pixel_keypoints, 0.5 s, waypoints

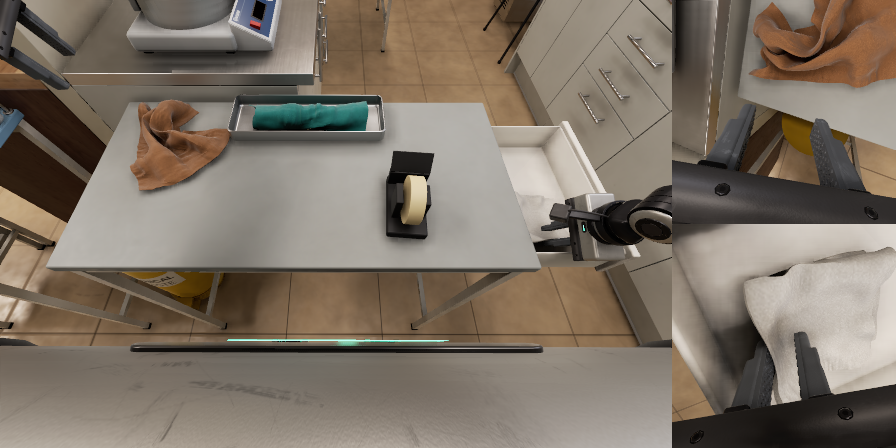R 441 23 575, 1 17 99, 0 -99 17, 20. L -430 -248 435, 7 17 98, 0 98 -17, 50. Base. Head 0 62. Camera 1250, 0 -47 -88

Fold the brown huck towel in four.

R789484421727523436724484440 L127148499 E501499
